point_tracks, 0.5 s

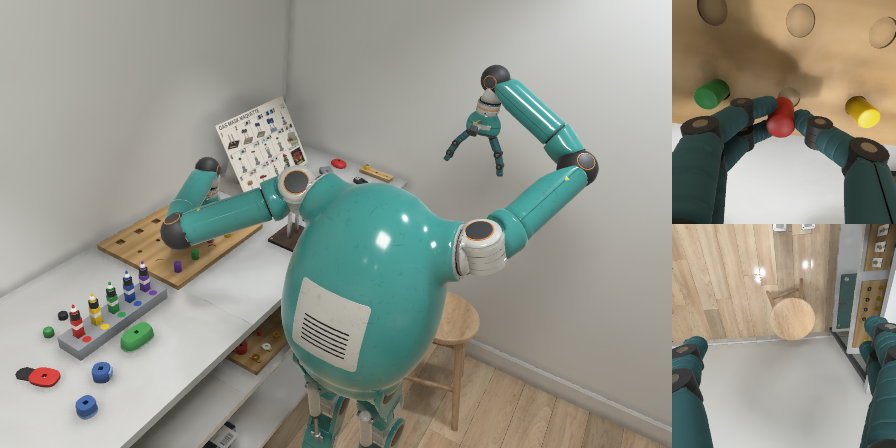R 379 -169 1539, -10 83 55, -85 -36 39, 126, tips 0 -75 146, 12 74 147, -12 74 147. L -403 31 1796, -9 83 54, 43 -46 77, 12, tips 0 15 145, 12 -13 146, -12 -14 146. Base. Camera 1896, 9 -83 -55
0: (483.5, 120.8, 1.474)
1: (498.6, 170.0, 1.511)
2: (448.3, 153.3, 1.568)
3: (0.000, -0.075, 0.146)
4: (0.012, 0.074, 0.147)
5: (-0.012, 0.074, 0.147)
10: (208.1, 200.7, 1.731)
11: (212.3, 230.4, 1.808)
12: (206.2, 235.1, 1.784)
13: (0.000, 0.015, 0.145)
14: (0.012, -0.013, 0.146)
15: (-0.012, -0.014, 0.146)
base: (0.000, 0.000, 0.000)

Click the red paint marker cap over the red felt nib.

0: (483.6, 120.8, 1.473)
1: (498.6, 170.0, 1.510)
2: (448.4, 153.3, 1.568)
10: (186.6, 193.7, 1.626)
11: (190.0, 226.5, 1.699)
12: (187.2, 229.9, 1.682)
13: (0.000, -0.010, 0.132)
14: (0.012, 0.004, 0.138)
15: (-0.012, 0.005, 0.137)
